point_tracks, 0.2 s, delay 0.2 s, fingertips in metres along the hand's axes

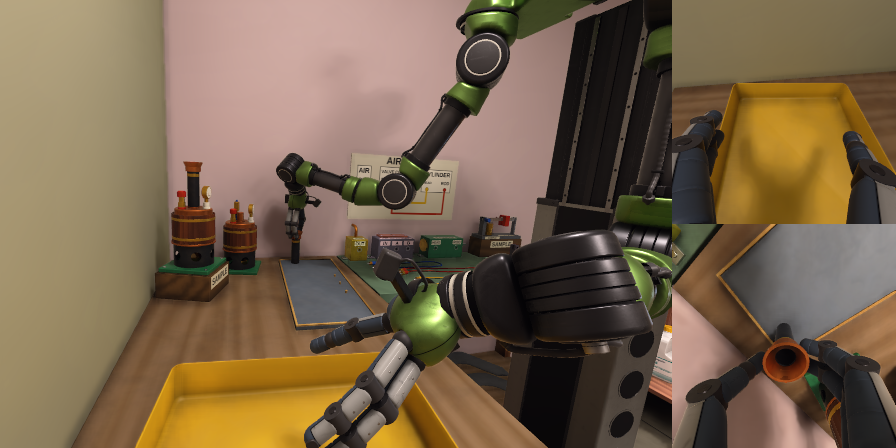R -139 31 1154, -7 98 18, -27 15 -95, 33, tips 0 -25 145, 12 25 146, -12 25 147. L -11 157 326, -85 53 1, -9 -15 98, 126, tips 0 75 145, 12 -74 147, -12 -74 147. Base. Camera 361, 6 -98 -18
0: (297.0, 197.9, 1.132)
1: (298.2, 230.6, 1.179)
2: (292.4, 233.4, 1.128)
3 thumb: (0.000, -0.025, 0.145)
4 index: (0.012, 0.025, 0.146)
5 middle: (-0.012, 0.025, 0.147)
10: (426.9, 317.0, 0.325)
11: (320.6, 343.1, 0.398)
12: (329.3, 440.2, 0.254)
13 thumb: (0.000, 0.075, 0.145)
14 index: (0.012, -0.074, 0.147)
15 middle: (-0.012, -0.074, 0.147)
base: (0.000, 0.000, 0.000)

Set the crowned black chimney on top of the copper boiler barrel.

0: (297.3, 193.8, 1.129)
1: (297.7, 227.2, 1.169)
2: (293.5, 229.0, 1.133)
3 thumb: (0.000, -0.002, 0.136)
4 index: (0.012, 0.007, 0.140)
5 middle: (-0.012, 0.005, 0.140)
10: (426.9, 317.1, 0.325)
11: (320.7, 343.1, 0.398)
12: (329.4, 440.3, 0.254)
